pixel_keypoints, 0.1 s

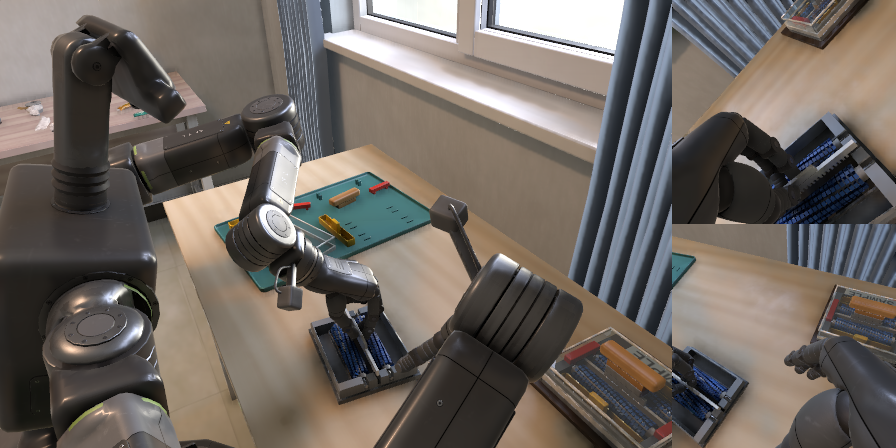R 123 142 576, -44 51 74, 83 -10 55, 96, tips 15 -12 123, 21 106 124, 4 106 125, -13 107 122, -28 104 102. L 35 159 779, 15 81 56, -97 24 -10, 0, tips 15 -39 124, 23 -54 126, 6 -52 125, -10 -43 56, -22 -41 51. Base. Camera 600, -9 -84 -53

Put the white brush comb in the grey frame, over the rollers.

R683626500 L511572505516664505528659505t500487496i499505498m499508496r500500500l501501501 B500500500
